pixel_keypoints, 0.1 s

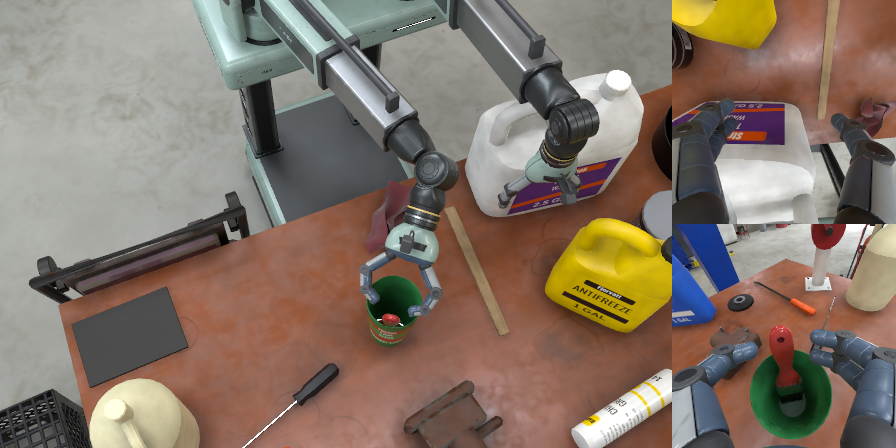R 96 144 1206, -30 95 6, -93 -31 19, 52, tips 0 -35 132, 12 33 133, -12 34 133. L 377 -53 1328, 1 44 90, -98 19 -8, 106, tips 0 62 146, 12 -61 147, -12 -61 147. Camera 1362, 0 -44 -90

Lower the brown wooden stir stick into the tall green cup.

R571495485568605484528584486t500500500i500501500m500500500 L688415502644458510703472494t500494500i500511500m500511500
